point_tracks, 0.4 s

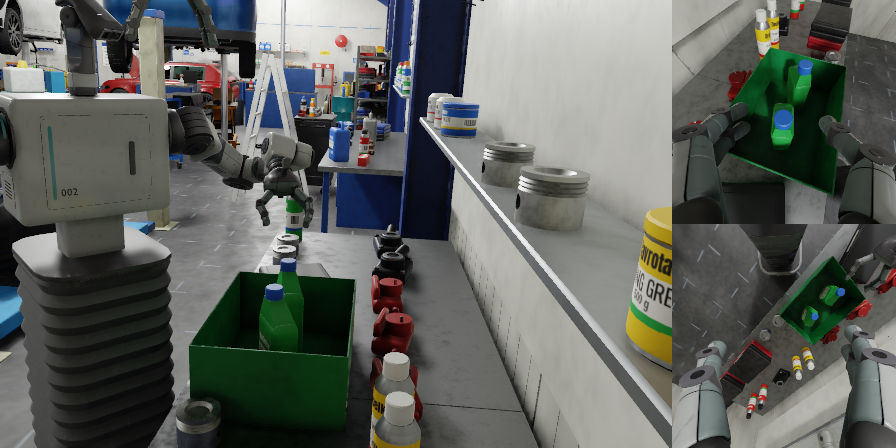R -289 -334 1001, -5 96 27, 75 -14 64, 126, tips 0 -75 146, 12 74 147, -12 74 147. L -117 -10 1345, 16 80 -58, -97 2 -23, 78, tips 0 49 146, 12 -47 147, -12 -47 146. Camera 676, 5 -96 -27
0: (169.5, -39.5, 0.969)
1: (130.9, 31.1, 0.955)
2: (208.6, 37.0, 1.048)
3: (0.000, -0.075, 0.146)
4: (0.012, 0.074, 0.147)
5: (-0.012, 0.074, 0.147)
10: (280.7, 180.9, 1.415)
11: (265.1, 219.3, 1.333)
12: (306.0, 218.6, 1.356)
13: (0.000, 0.049, 0.146)
14: (0.012, -0.047, 0.147)
15: (-0.012, -0.047, 0.146)

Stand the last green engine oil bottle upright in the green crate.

0: (169.3, -39.5, 0.969)
1: (130.7, 31.1, 0.954)
2: (208.5, 37.0, 1.048)
10: (280.5, 180.0, 1.415)
11: (264.8, 218.3, 1.333)
12: (305.8, 217.6, 1.356)
13: (0.000, 0.048, 0.146)
